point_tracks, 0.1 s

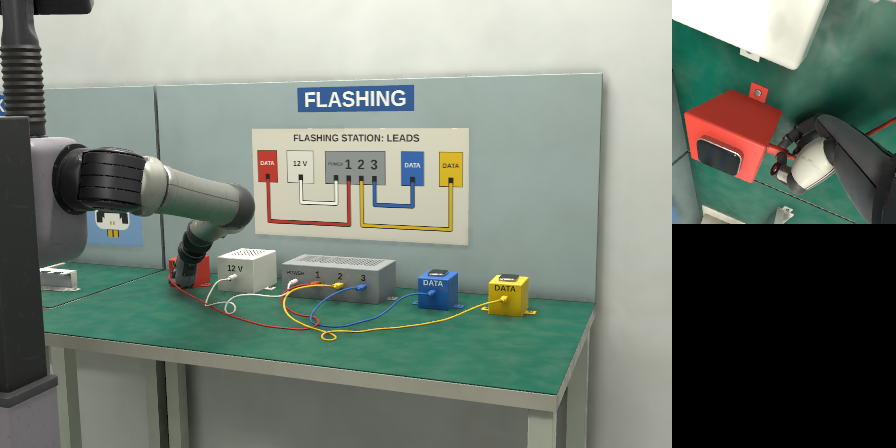R -394 123 1980, -60 6 80, 6 100 -2, 0, tips 12 32 90, 16 46 94, 5 36 55, -8 32 50. Base. Camera 452, -2 -99 -15
0: (197.5, 272.7, 1.885)
1: (174.4, 268.9, 1.980)
2: (174.9, 277.1, 1.980)
3: (0.012, 0.032, 0.090)
4: (0.016, 0.046, 0.094)
5: (0.005, 0.036, 0.055)
6: (-0.008, 0.032, 0.050)
base: (0.000, 0.000, 0.000)

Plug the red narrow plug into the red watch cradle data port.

0: (197.2, 272.1, 1.884)
1: (174.1, 268.5, 1.979)
2: (174.6, 276.7, 1.979)
3: (0.012, 0.031, 0.090)
6: (-0.008, 0.032, 0.049)
